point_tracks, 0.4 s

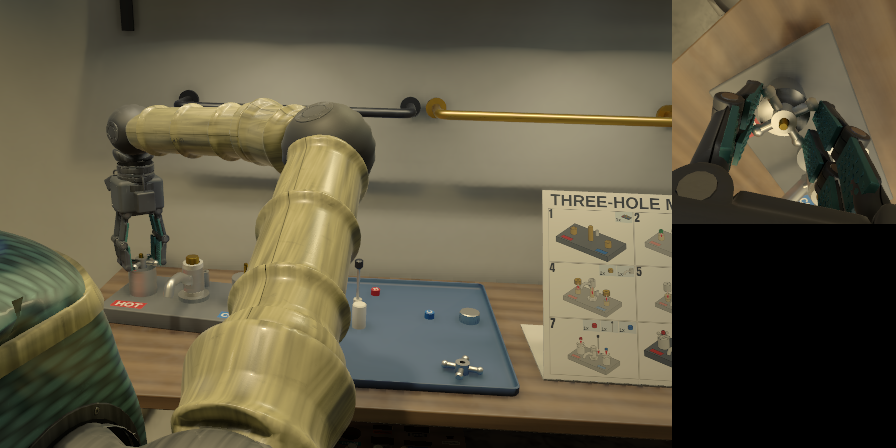R -356 57 1222, -3 95 30, 83 -15 54, 50. Base. Camera 536, 2 -95 -30
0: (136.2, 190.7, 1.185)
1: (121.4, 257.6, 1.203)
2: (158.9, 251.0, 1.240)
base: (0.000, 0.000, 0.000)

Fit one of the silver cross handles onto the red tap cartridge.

0: (136.4, 191.4, 1.186)
1: (117.3, 258.9, 1.199)
2: (163.0, 250.9, 1.245)
